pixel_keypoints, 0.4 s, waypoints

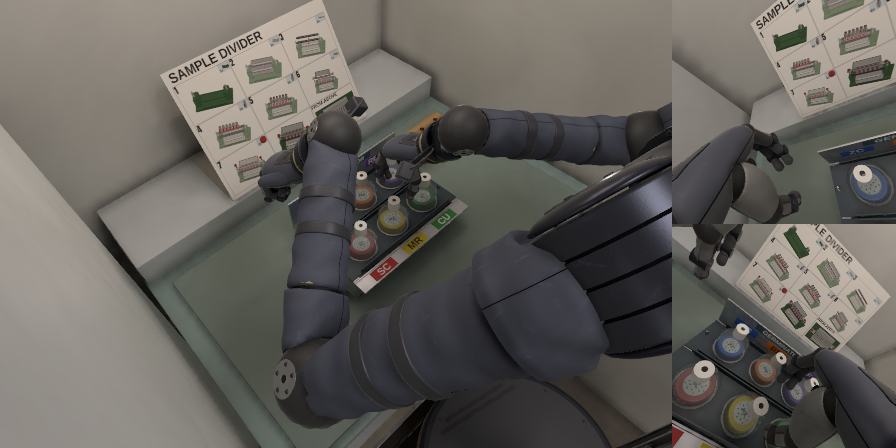R 119 -76 857, 6 59 81, -66 -58 47, 50, tips 15 14 125, 24 79 126, 7 79 126, -10 40 60, -22 40 54. L -74 -48 797, 6 59 80, 87 35 -33, 31, tips 15 -24 124, 24 -70 125, 7 -70 125, -10 -40 66, -21 -39 60. Base. Camera 836, -6 -60 -80

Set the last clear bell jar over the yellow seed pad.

R585304519594395514564364520t500495500i500505500m500506500r500500504l501499505 L449386500472467499445451501t500500500i500499501m500500500r500500500l501500500 B500500500
